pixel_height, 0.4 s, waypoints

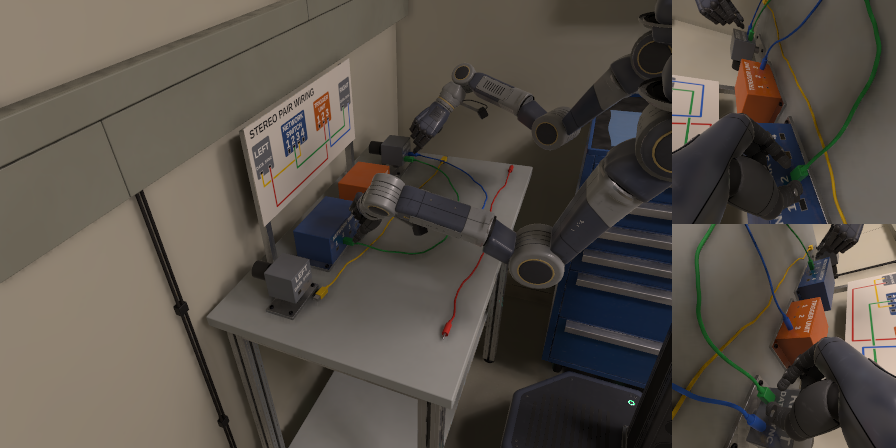R 191 649 1342, -45 84 30, -53 2 -85, 7, tips 18 32 124, 16 64 125, 7 45 63, -10 43 56, -22 42 51. L -8 663 936, -52 84 17, -33 -1 -94, 9, tips 17 -30 124, 16 -62 125, 7 -45 63, -11 -43 56, -22 -42 51. Base. Camera 736, -5 56 83, 100 9 0

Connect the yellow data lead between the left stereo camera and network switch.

R428142088502560501502t497497501i500499500m499499507r500498507l500498504 L361240073502440489501t498500500i500499500m499501506r500502508l501502505 B500500500
